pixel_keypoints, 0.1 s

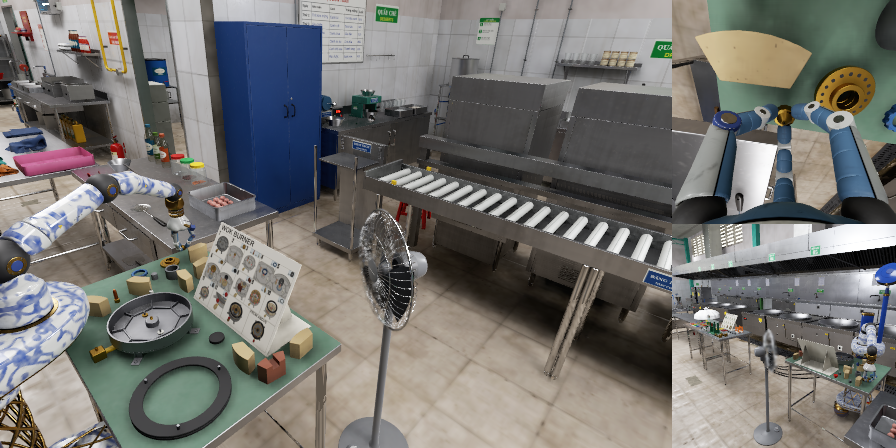R -664 96 1650, -2 90 44, -88 19 -43, 18, tips 0 -16 146, 15 9 146, -15 9 146. Base. Camera 880, 3 -90 -44

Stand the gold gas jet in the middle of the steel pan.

R338486466346525465340526469t500514493i483489490m517489490
